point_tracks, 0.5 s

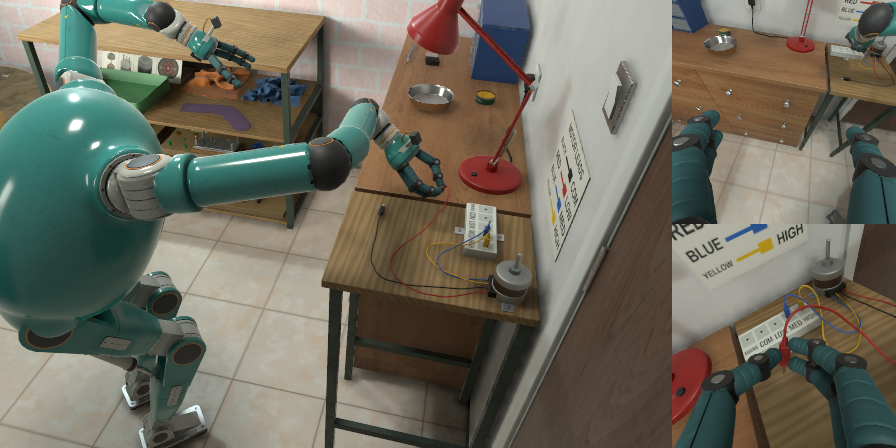R 231 -85 1194, 71 70 5, -60 65 -47, 6, tips 0 -11 144, 12 13 146, -12 11 146. L -247 -402 1377, 81 49 31, -7 61 -79, 126, tips 0 75 145, 12 -74 147, -12 -74 147. Base. Camera 797, 3 -77 -64
0: (398.9, 148.8, 1.189)
1: (438.8, 182.4, 1.200)
2: (433.1, 189.3, 1.188)
3: (0.000, -0.011, 0.144)
4: (0.012, 0.013, 0.146)
5: (-0.012, 0.011, 0.146)
10: (200.9, 43.4, 1.339)
11: (235.4, 81.8, 1.319)
12: (247.1, 60.5, 1.434)
13: (0.000, 0.075, 0.145)
14: (0.012, -0.074, 0.147)
15: (-0.012, -0.074, 0.147)
base: (0.000, 0.000, 0.000)

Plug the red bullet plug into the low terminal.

0: (421.8, 169.7, 1.206)
1: (469.0, 193.8, 1.189)
2: (465.9, 198.6, 1.176)
3: (0.000, 0.013, 0.131)
4: (0.012, -0.007, 0.136)
5: (-0.012, -0.009, 0.136)
10: (200.9, 43.4, 1.339)
11: (235.4, 81.8, 1.319)
12: (247.1, 60.4, 1.434)
